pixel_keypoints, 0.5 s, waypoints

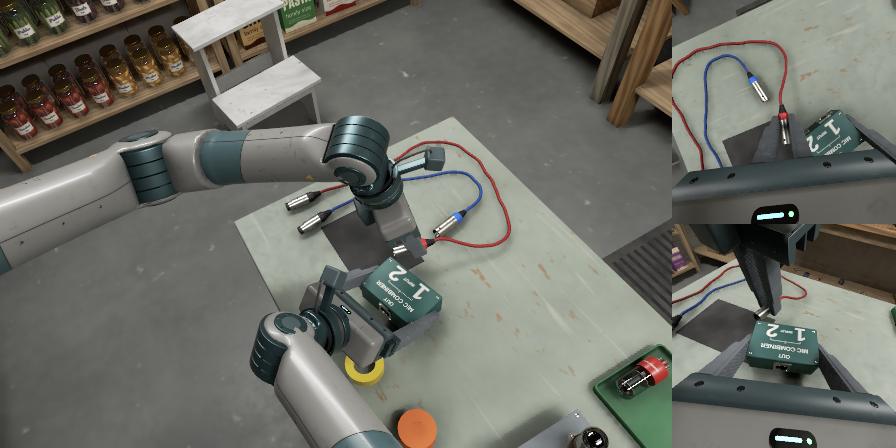R 103 114 826, 65 -14 75, 69 54 -49, 110. L 129 32 851, 40 48 78, 23 78 -59, 18. Camera 770, -12 -58 -81

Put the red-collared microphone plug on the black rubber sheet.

R518637499536573497593641504 L521447551545521542547506529
